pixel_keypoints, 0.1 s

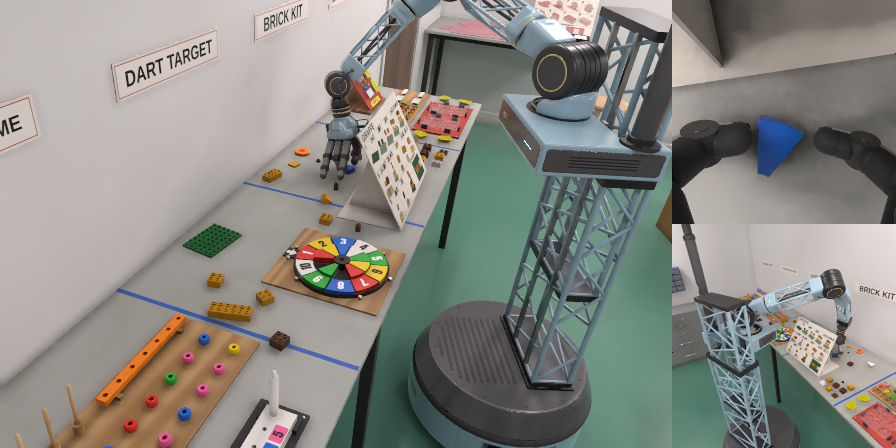R 47 -193 1838, 16 92 37, -49 40 -78, 47, tips 0 -36 158, 30 119 162, 0 34 160, -30 125 157. Base. Camera 826, 6 -85 -53

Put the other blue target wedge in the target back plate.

R507364502518410504507420500t500500500i500506494m500500500r500500500 B500500500
